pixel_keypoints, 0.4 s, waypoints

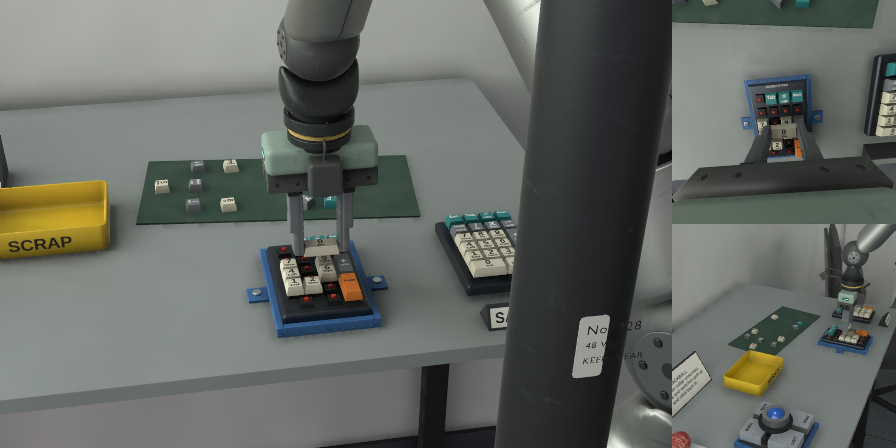R -16 16 1111, 0 85 53, 99 -9 14, 37. Camera 647, 0 -86 -51

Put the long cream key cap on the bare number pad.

R468413457445572459496565459
